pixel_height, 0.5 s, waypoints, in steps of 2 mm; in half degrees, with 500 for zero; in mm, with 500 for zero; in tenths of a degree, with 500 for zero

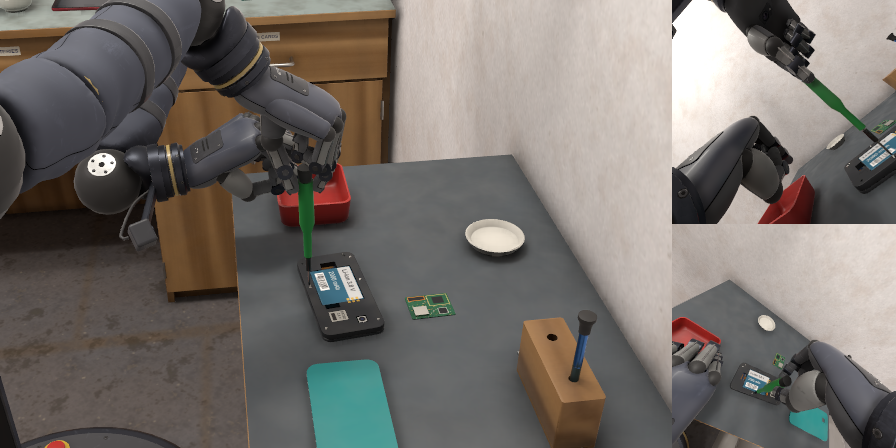R -35 461 770, -1 100 1, 99 1 10, 3, tips 15 35 125, 15 61 125, 7 45 62, -10 43 56, -22 42 51. L -41 525 882, 80 54 26, -55 83 -1, 0, tips 21 -44 80, 18 -46 124, 6 -43 74, -10 -40 66, -22 -39 59. Base. Camera 1489, 0 56 83, 100 1 0

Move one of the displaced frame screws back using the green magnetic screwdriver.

R303180514500500500497t501511497i502489496m500500500r500499500l501500500 L302178482t500500500i500499501m500500500r500500500 B500500500
